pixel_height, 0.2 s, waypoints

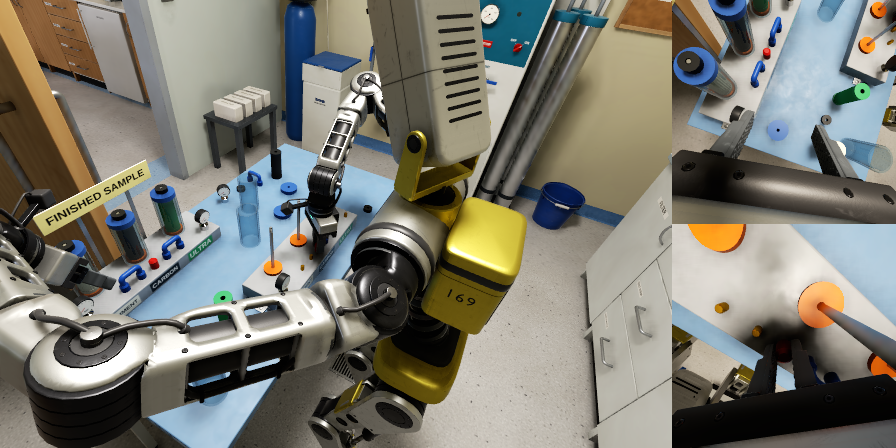R 6 658 662, -1 100 0, -39 0 92, 19. L -391 493 388, 15 88 45, 95 0 -31, 72. Base. Camera 717, 5 66 75, 100 -8 0

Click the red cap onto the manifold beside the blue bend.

R317244059500500500512 L087275224 B500500500
